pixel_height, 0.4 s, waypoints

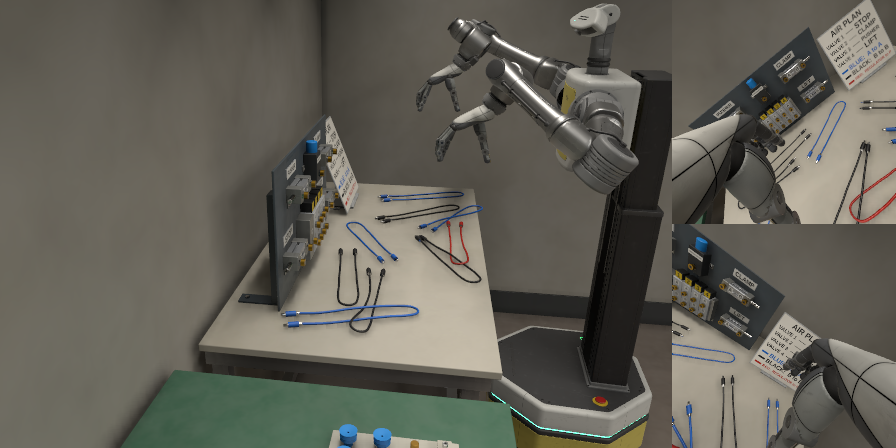R 343 374 1978, 0 100 0, -97 0 22, 104, tips 9 -10 133, 25 112 135, 7 113 135, -11 113 131. L 344 423 1544, 0 100 0, 98 0 -22, 104, tips 9 10 133, 25 -112 135, 7 -113 135, -11 -113 131. Base. Camera 759, 0 37 93, 100 0 0

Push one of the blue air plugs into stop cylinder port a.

R438109377500500500500 L463158328500500500500
